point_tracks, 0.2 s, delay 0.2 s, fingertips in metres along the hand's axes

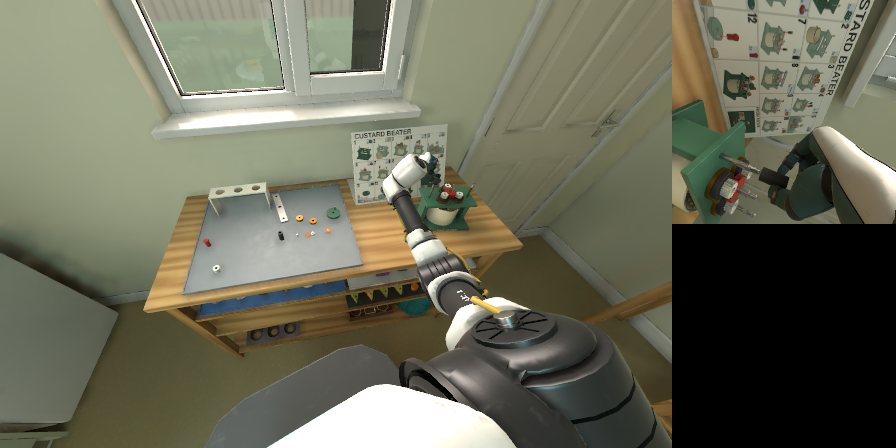R 354 -167 793, 87 24 43, -16 -70 69, 6, tips 17 31 124, 16 60 125, 7 45 65, -10 42 58, -22 41 52. Base. Head -25 48. Camera 1542, 0 -67 -75
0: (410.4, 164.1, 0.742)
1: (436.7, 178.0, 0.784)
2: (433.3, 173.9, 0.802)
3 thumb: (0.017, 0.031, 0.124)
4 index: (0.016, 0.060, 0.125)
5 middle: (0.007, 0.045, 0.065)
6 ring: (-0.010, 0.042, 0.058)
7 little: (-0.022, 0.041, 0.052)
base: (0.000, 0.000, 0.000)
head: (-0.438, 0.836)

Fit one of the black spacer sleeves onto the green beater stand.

0: (409.6, 166.5, 0.749)
1: (435.4, 179.5, 0.794)
2: (432.8, 176.3, 0.807)
3 thumb: (0.018, 0.037, 0.124)
4 index: (0.016, 0.054, 0.124)
7 little: (-0.021, 0.041, 0.052)
